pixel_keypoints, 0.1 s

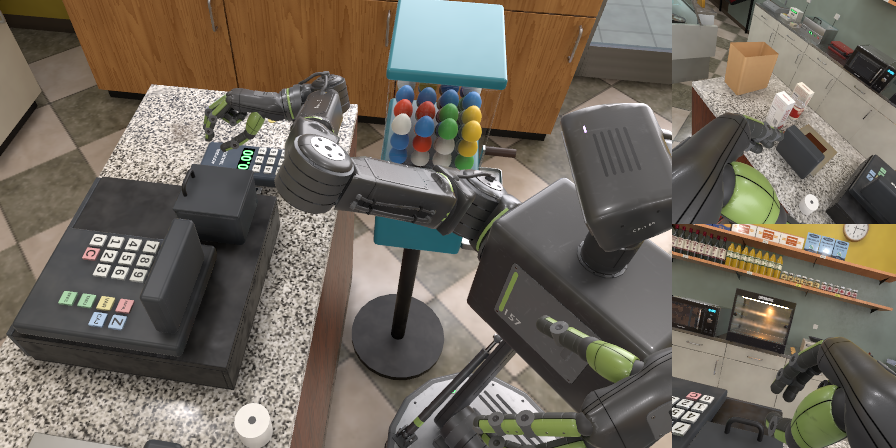R -218 -157 1050, -66 67 34, -75 -58 -32, 18, tips 15 30 124, 24 63 125, 6 63 125, -10 40 66, -21 39 59. L 166 137 510, -62 -6 78, 60 -68 42, 96, tips 15 12 123, 21 -106 124, 4 -106 125, -13 -107 122, -28 -104 102. Camera 1019, 0 -62 -78

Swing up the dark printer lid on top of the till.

R410317510378394510366380509t500508498i499495499m500496499r500500498l500500498 L824790501710652500651804500
